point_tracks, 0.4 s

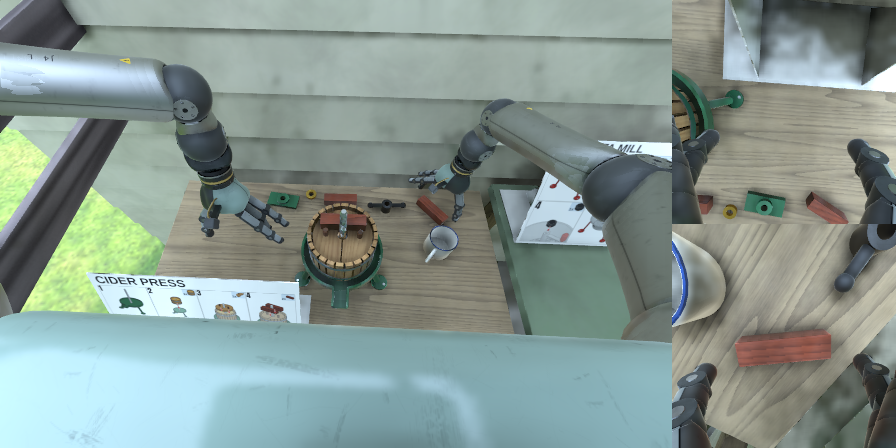R 316 -72 860, -8 49 87, -60 -72 35, 126, tips 0 -72 145, 23 102 130, 0 71 147, -23 102 129. L -219 19 627, 0 69 72, -100 -3 4, 118, tips 0 69 145, 23 -98 133, 0 -67 147, -23 -102 129. Base. Camera 792, 0 -48 -88
0: (454.9, 174.9, 0.756)
1: (455.0, 216.5, 0.834)
2: (420.4, 184.0, 0.885)
3: (0.000, -0.072, 0.145)
4: (0.023, 0.102, 0.130)
5: (0.000, 0.071, 0.147)
6: (-0.023, 0.102, 0.129)
10: (222.0, 190.1, 0.540)
11: (207.9, 230.3, 0.630)
12: (268.2, 232.4, 0.624)
13: (0.000, 0.069, 0.145)
14: (0.023, -0.098, 0.133)
15: (0.000, -0.067, 0.147)
16: (-0.023, -0.102, 0.129)
base: (0.000, 0.000, 0.000)

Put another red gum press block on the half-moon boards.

0: (450.8, 180.4, 0.777)
1: (451.6, 220.4, 0.855)
2: (417.5, 188.8, 0.906)
4: (0.023, 0.103, 0.130)
10: (222.1, 190.1, 0.540)
11: (207.8, 230.2, 0.630)
12: (268.3, 232.4, 0.625)
14: (0.023, -0.101, 0.130)
